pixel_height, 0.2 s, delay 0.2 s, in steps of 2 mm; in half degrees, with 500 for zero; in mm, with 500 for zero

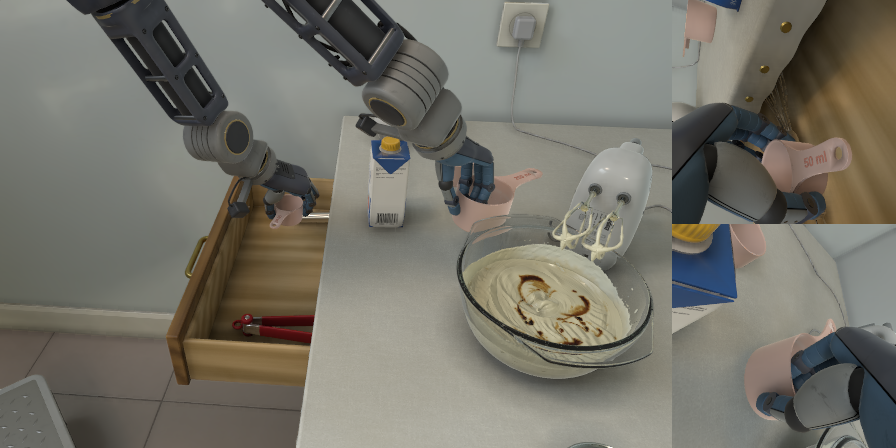R 173 419 621, 10 99 -14, 79 0 61, 0, tips 13 32 104, 17 44 105, 3 42 104, -11 42 102. L -73 538 773, -10 94 33, -96 0 -28, 41, tips 13 -12 104, 18 -65 105, 3 -66 105, -11 -60 102. Camera 1237, 1 59 81, 100 -1 0

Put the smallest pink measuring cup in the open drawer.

R459204409500500500501t497510496i500492496m500499500r501496499 L289236322500500499485t501485498i500509499m500505499r500501500
